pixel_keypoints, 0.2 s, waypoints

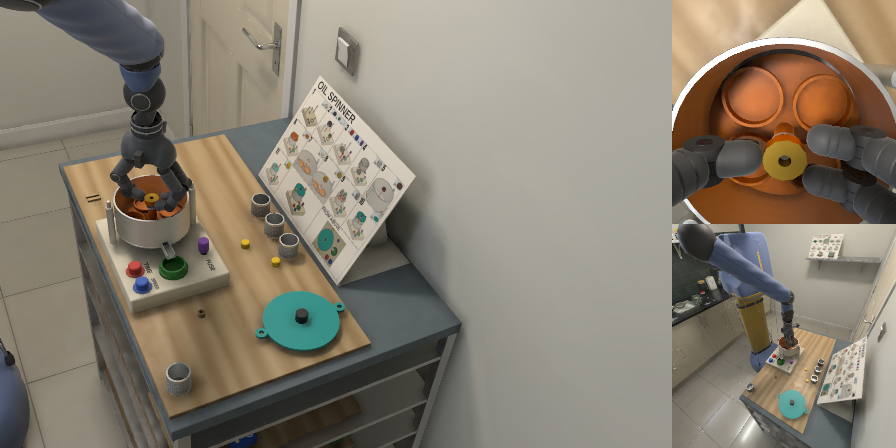R -386 -47 1522, -11 75 65, 97 23 -10, 28, tips 0 -26 159, 15 24 160, -15 24 160. Base. Camera 1141, 11 -75 -65

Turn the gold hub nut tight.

R313396500308462500325469500t500503500i500496500m500495500 B500500500
